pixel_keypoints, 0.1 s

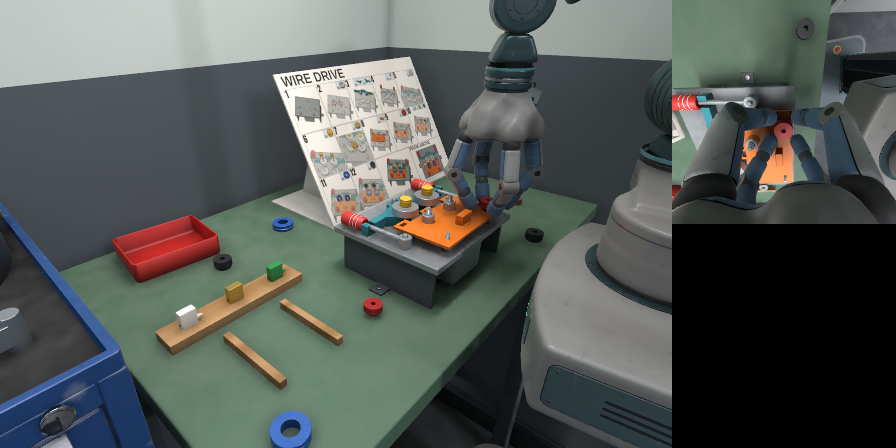R 230 -39 626, 2 89 45, 0 45 -89, 33, tips 0 -26 157, 26 0 157, 0 26 157, -26 0 158. Base. Camera 364, -1 -89 -45

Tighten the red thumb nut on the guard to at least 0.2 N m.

R663341501638452493663468509t500500500i499500500m500499500r500500500 B500500500
